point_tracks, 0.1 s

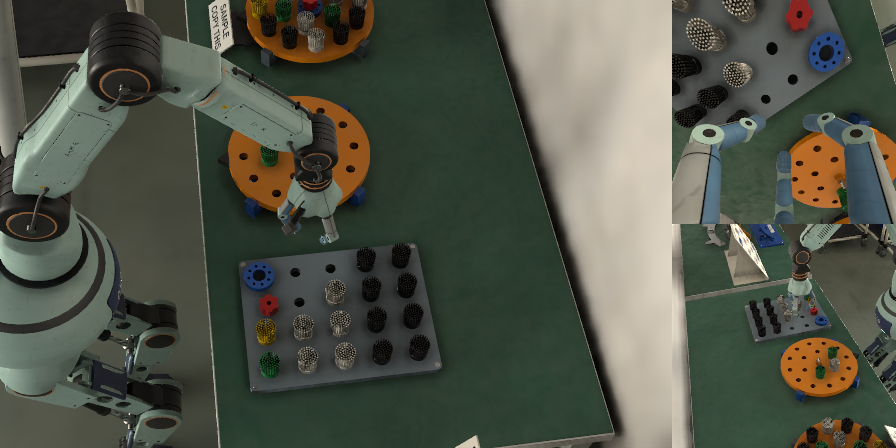R -39 2 1785, -2 52 85, -53 -73 44, 50, tips 0 -32 146, 29 17 146, -29 17 146. Base. Camera 1649, 3 -53 -85
0: (313.9, 187.6, 1.682)
1: (324.0, 237.9, 1.769)
2: (304.1, 210.1, 1.800)
3: (0.000, -0.032, 0.146)
4: (0.029, 0.017, 0.146)
5: (-0.029, 0.017, 0.146)
base: (0.000, 0.000, 0.000)

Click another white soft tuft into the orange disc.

0: (325.4, 209.5, 1.661)
1: (335.6, 259.5, 1.747)
2: (314.2, 231.7, 1.778)
3: (0.000, -0.033, 0.146)
5: (-0.030, 0.018, 0.146)
